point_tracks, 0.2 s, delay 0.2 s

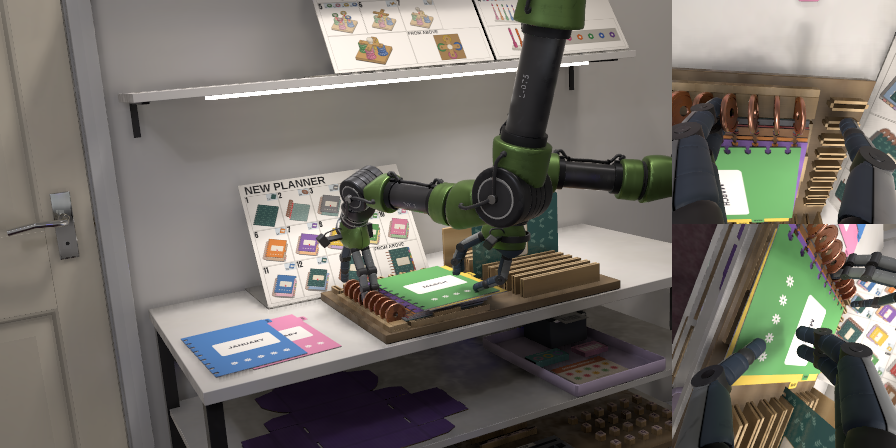R 268 103 1481, -52 70 49, -70 -68 23, 33, tips 0 -29 147, 12 21 147, -12 21 146. L 45 132 1582, 7 97 24, -36 -20 91, 125, tips 0 72 145, 12 -71 146, -12 -68 148. Base. Camera 1295, -8 -98 -21
0: (505.6, 232.6, 1.422)
1: (477.7, 283.2, 1.475)
2: (458.1, 264.8, 1.487)
3: (0.000, -0.029, 0.147)
4: (0.012, 0.021, 0.147)
5: (-0.012, 0.021, 0.146)
10: (352.5, 230.3, 1.553)
11: (343.5, 275.2, 1.647)
12: (369.8, 293.8, 1.516)
13: (0.000, 0.072, 0.145)
14: (0.012, -0.071, 0.146)
15: (-0.012, -0.068, 0.148)
base: (0.000, 0.000, 0.000)

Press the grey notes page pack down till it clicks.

0: (505.8, 236.8, 1.424)
1: (476.9, 286.1, 1.477)
2: (459.6, 269.8, 1.488)
3: (0.000, -0.023, 0.145)
10: (353.4, 232.0, 1.554)
11: (344.2, 276.7, 1.650)
12: (370.8, 295.5, 1.517)
15: (-0.012, -0.071, 0.147)
